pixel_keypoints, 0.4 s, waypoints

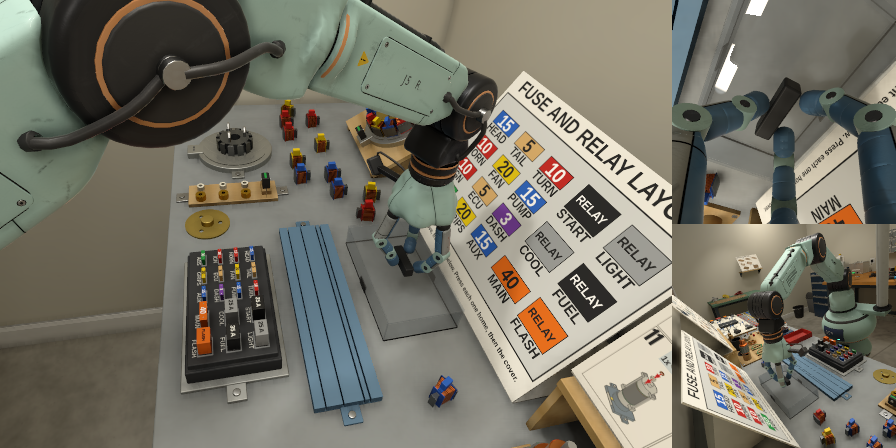R 108 47 656, -9 75 66, 97 -10 24, 27, tips 0 -21 147, 19 11 147, -18 11 147. Base. Camera 520, 9 -74 -66

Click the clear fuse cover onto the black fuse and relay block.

R588451500559547502582543498t500501500i493496500m507496500 B500500500
